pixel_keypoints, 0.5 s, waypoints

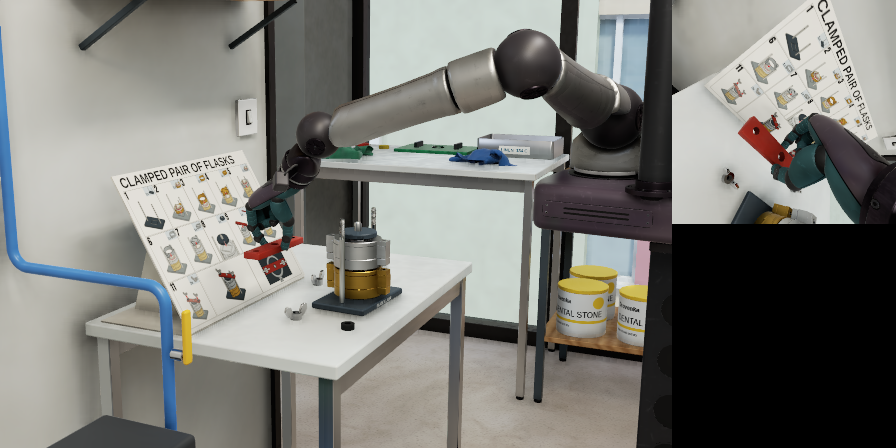R -111 33 1531, 13 88 47, -91 -8 40, 14, tips 15 27 124, 15 68 125, 7 44 63, -10 42 56, -22 41 51. Camera 482, 0 -98 -20

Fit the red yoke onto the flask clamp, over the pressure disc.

R487372531501462531491461528t500517495i503483495m500500500r500501499l500500500
